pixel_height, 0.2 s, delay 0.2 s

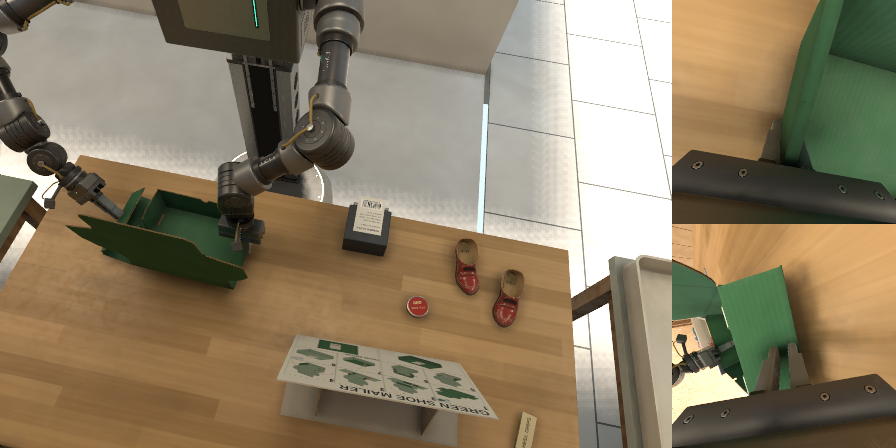R -543 1081 587, 65 67 -37, -67 73 16, 13. L -195 1121 505, -4 98 -19, -98 1 22, 10. Base. Camera 1144, 4 88 47, 100 -5 0

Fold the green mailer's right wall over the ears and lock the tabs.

R129211094502500507556 L244251014498501501499 B500500500
